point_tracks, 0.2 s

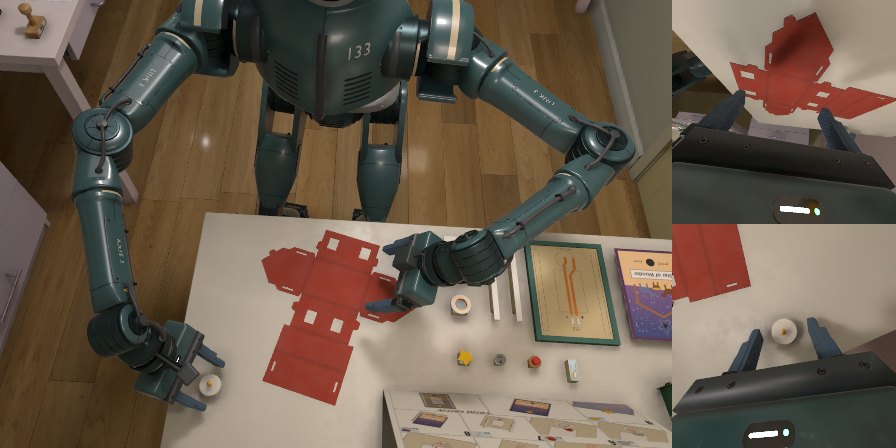R -211 261 895, 41 56 72, -32 83 -46, 63. L 80 93 941, -58 22 78, -31 83 -46, 102. Base. Camera 944, 3 -48 -88
0: (158.8, 354.2, 0.808)
1: (216.7, 358.4, 0.914)
2: (195.2, 407.0, 0.876)
10: (431.4, 265.6, 0.847)
11: (371.7, 308.8, 0.913)
12: (390.5, 246.6, 0.969)
base: (0.000, 0.000, 0.000)

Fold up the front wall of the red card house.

0: (159.2, 354.6, 0.811)
1: (216.8, 358.8, 0.916)
2: (195.4, 407.3, 0.878)
10: (431.5, 265.6, 0.847)
11: (371.7, 308.7, 0.913)
12: (390.5, 246.6, 0.969)
